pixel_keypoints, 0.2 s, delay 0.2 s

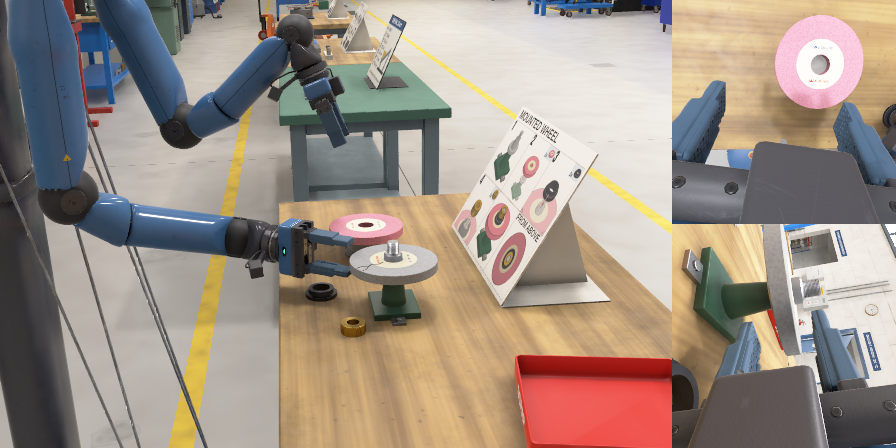R 15 57 1413, 89 14 -43, -1 -94 -33, 46. L 8 -181 1651, 40 89 23, -7 27 -96, 94. Base. Camera 597, -3 -94 -33

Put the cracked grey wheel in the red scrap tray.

R469537488530577487528525487 L479286500 B500500500
